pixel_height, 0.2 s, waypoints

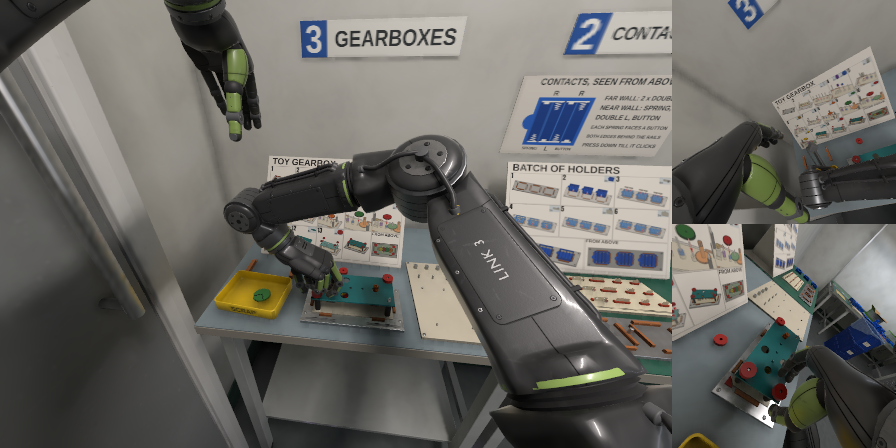R -41 382 387, 3 100 0, 100 -3 -9, 40, tips 15 19 124, 23 75 125, 6 74 125, -10 41 61, -22 40 55. L -139 54 397, 1 100 -1, 10 -1 -100, 96, tips 15 12 123, 21 -106 124, 4 -106 125, -13 -107 121, -28 -104 102. Base. Camera 444, 0 50 87, 100 0 0

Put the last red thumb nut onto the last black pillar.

R316288062500500500499t500500500i500499500m500500500r500500503l501499503 L245125390t500499500i500500500m500500500r500501500l500501500 B500500500
